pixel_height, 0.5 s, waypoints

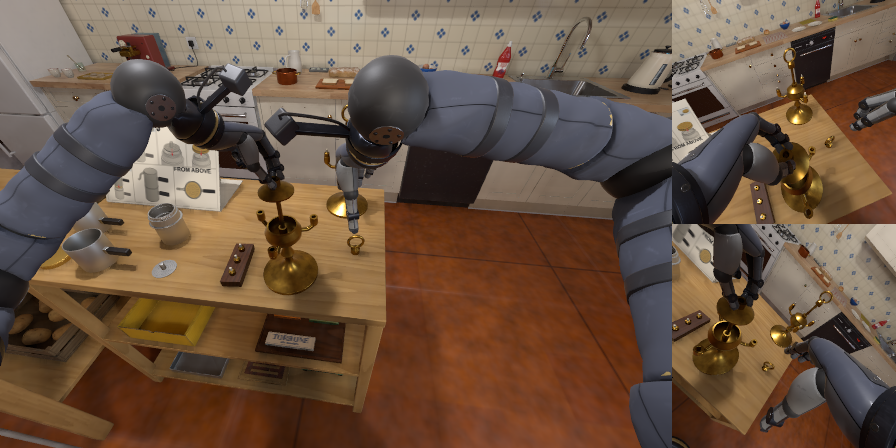R 22 273 355, 0 100 0, -10 0 99, 96, tips 15 -12 123, 21 106 124, 4 106 125, -13 107 122, -28 104 102. L -120 269 425, 39 92 -6, -12 -1 -99, 14, tips 15 -32 125, 24 -61 125, 6 -62 125, -10 -42 56, -22 -41 51. Base. Camera 561, 0 67 74, 100 0 0

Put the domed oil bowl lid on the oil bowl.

R347202288 L273179285500500500486t501489497i499505498m501505498r500500500l501500501 B500500500
